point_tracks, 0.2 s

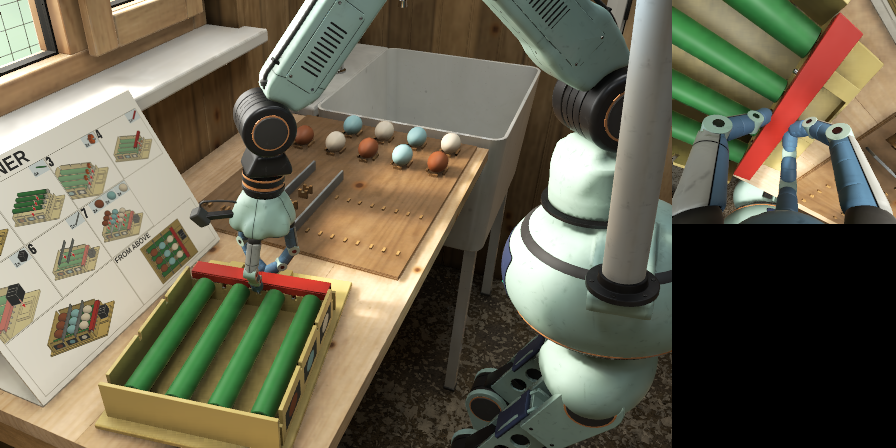R -113 77 961, -7 84 53, 21 -51 84, 17, tips 0 -23 145, 4 12 140, -6 12 140. Base. Camera 650, 0 -84 -55
0: (262.2, 206.3, 0.897)
1: (257.5, 280.8, 0.945)
2: (264.9, 266.7, 0.976)
3: (0.000, -0.023, 0.145)
4: (0.004, 0.012, 0.140)
5: (-0.006, 0.012, 0.140)
base: (0.000, 0.000, 0.000)

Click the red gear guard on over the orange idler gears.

0: (262.3, 215.5, 0.905)
1: (259.7, 285.8, 0.960)
2: (264.1, 277.3, 0.978)
3: (0.000, 0.006, 0.128)
4: (-0.014, -0.008, 0.123)
5: (0.013, -0.007, 0.123)
